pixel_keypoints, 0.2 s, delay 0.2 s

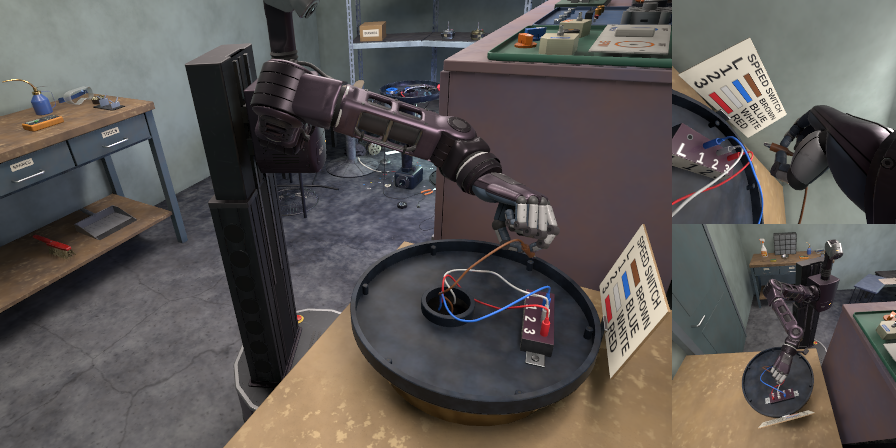R 257 40 615, 6 99 -11, 68 -12 -73, 1, tips 15 28 90, 16 46 92, 6 37 55, -8 35 50, -18 34 45. Base. Camera 575, -7 -86 -51

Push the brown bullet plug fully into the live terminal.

R690418588700534537712531553t500504498i501496498m500500500r500500500l500500500
